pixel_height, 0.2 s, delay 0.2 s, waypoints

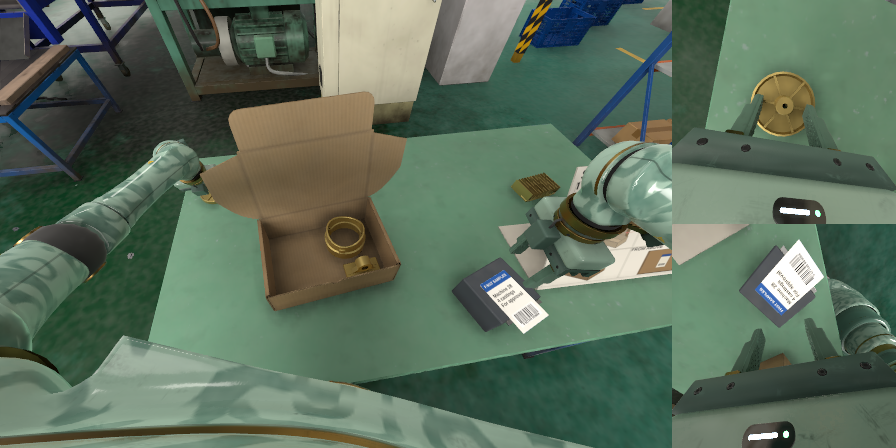R 336 411 205, -1 100 0, -3 0 -100, 56. L -380 580 546, -8 90 42, 98 -1 21, 56. Base. Head 11 54. Camera 608, 0 81 58, 100 0 0

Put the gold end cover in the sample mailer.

R524264197500500500500 L212188029500500500444 B501500500 E497499
